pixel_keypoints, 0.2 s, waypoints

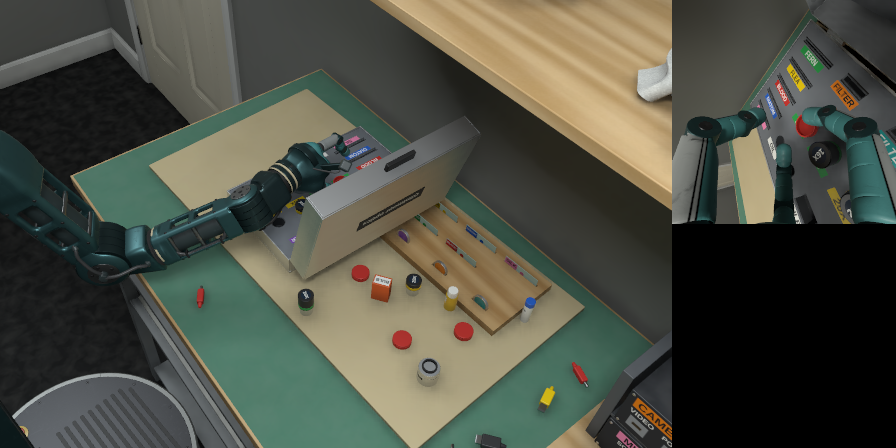R 3 -111 1347, 53 -10 84, -37 87 33, 45, tips 0 -31 153, 27 16 153, -27 15 152. Base. Camera 1900, 1 -67 -75

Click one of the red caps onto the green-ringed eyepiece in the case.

R465423508506399508495440506t500500500i499500500m500500500 B500500500
